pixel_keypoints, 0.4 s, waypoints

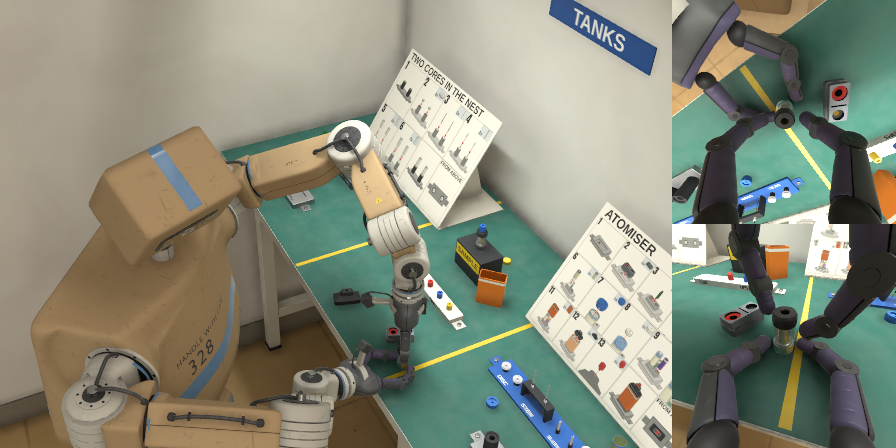R 130 279 1602, 75 -12 65, 61 49 -62, 30, tips 0 -24 146, 0 22 146. L 134 245 1579, 1 78 63, 8 -62 78, 35, tips 0 26 146, 0 -26 146. Base. Camera 1227, -1 -78 -62

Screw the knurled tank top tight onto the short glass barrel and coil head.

R519728500554694501573718499t500499501i500502501 L569618501554672497579694505t500500500i500500500 B500500500
